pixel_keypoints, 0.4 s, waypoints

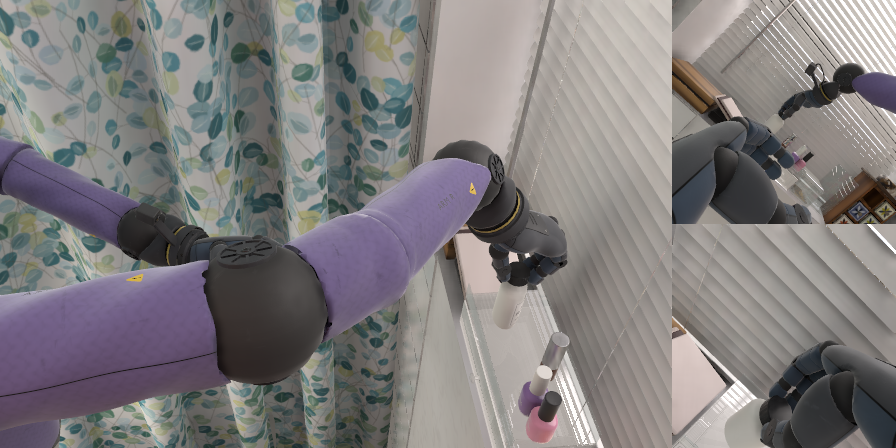R 222 55 779, 1 71 71, 99 -11 10, 19, tips 17 20 105, 26 54 107, 7 54 107. L -92 79 785, 46 63 -63, -89 33 -31, 38, tips 17 -14 105, 26 -67 107, 7 -67 107. Camera 752, 0 -71 -71

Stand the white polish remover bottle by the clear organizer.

R702464509672574509691570507t507535485i500476488m500485494 L390502500404607501444583499t500500500i500500500m500500500
